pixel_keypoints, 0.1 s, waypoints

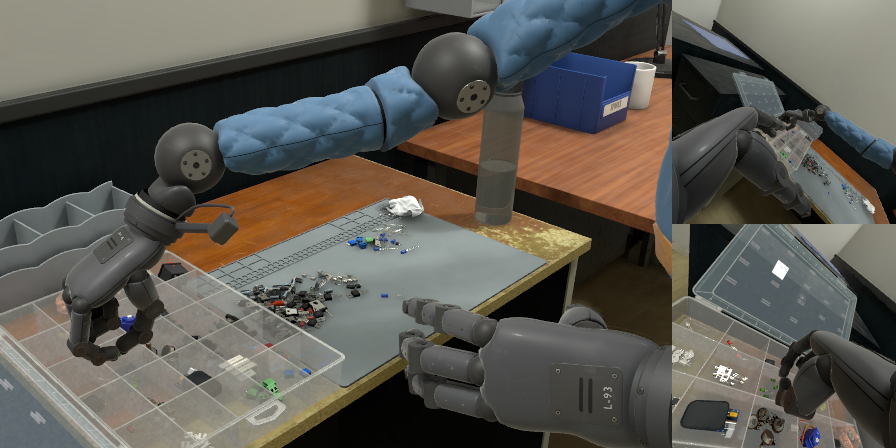R -230 136 803, -1 90 43, -86 22 -46, 0, tips 17 38 108, 25 54 109, 6 44 66, -13 42 58. L 116 70 548, -9 -11 99, 100 -5 8, 96, tips 17 13 122, 29 -106 123, 6 -107 125, -18 -107 121. Camera 1266, 1 -90 -43

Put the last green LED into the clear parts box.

R269544502293689503270699500t500500499i500500500m500500500r500500500 L722717502
